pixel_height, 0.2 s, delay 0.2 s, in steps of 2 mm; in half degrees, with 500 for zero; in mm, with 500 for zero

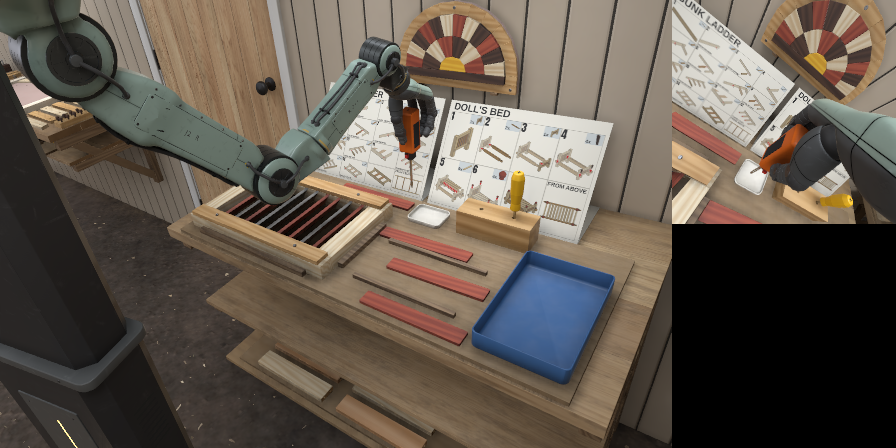R 120 548 1183, 2 100 0, 63 -1 78, 36, tips 20 29 148, 27 84 150, 5 84 150, -16 78 145. Camera 1642, -7 56 83, 99 12 0

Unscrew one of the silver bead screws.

R367127548500498501485t504538486i500474492m501487496r500500500
